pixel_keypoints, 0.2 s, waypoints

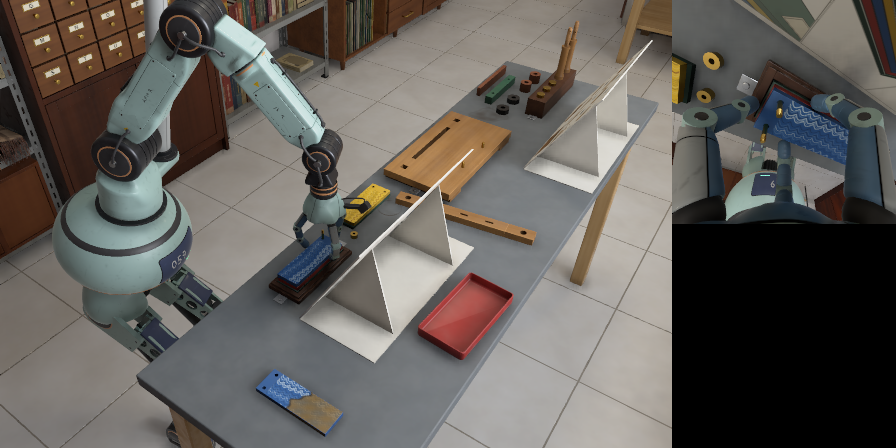R -25 46 1441, 1 77 64, -60 52 -61, 69, tips 0 -40 146, 37 21 147, -38 22 146. Base. Camera 1004, -1 -77 -64

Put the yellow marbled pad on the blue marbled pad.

R487467500501511502475546497t500493500i505504500m497502500 B500500500
